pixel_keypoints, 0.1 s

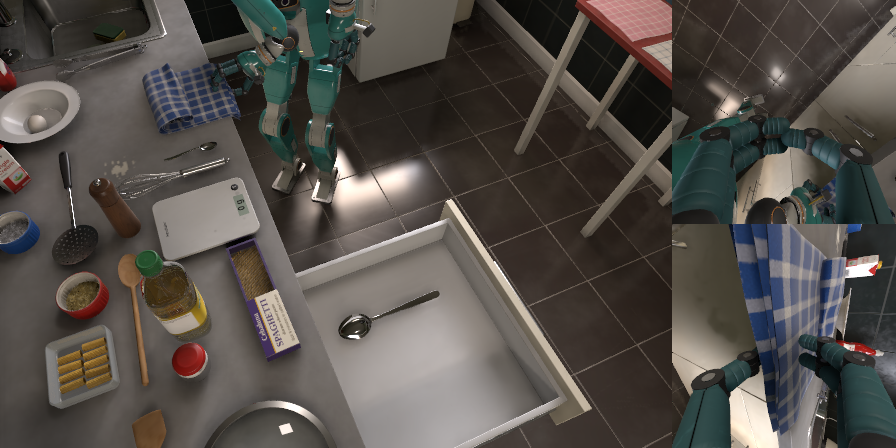R -325 -382 1341, -81 53 25, -47 -32 -82, 32, tips 0 -25 146, 12 24 147, -12 24 147. L 16 -414 1211, 1 54 84, -52 72 -46, 0, tips 0 6 128, 12 -3 130, -12 -3 130. Base. Camera 1832, 0 -54 -84

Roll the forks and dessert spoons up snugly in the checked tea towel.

R419260499392304497382292502t500505500i500495500m500495500 L505196500t500500501i500501500m500501500 B500500500
